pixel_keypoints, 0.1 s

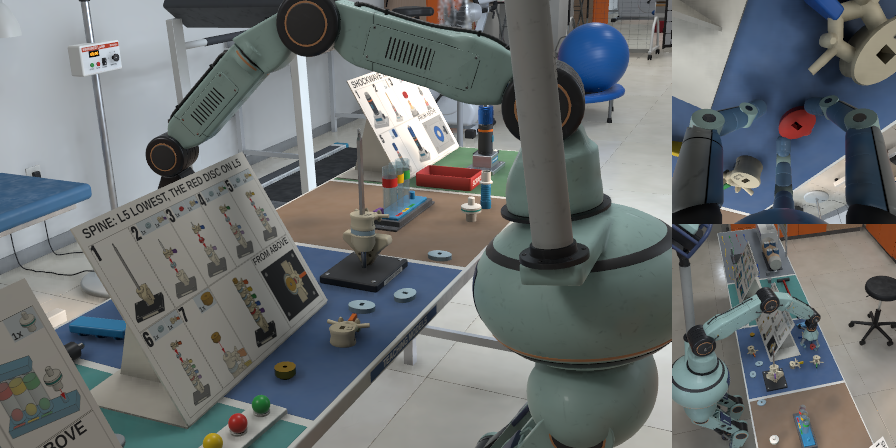R -273 112 1489, 5 95 32, -91 -9 40, 48, tips 0 -30 147, 29 16 147, -29 16 147. Base. Camera 590, -5 -94 -32

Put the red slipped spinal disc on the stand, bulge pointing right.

R345498500365591502340587499t500505498i491496497m508496497 B500500500
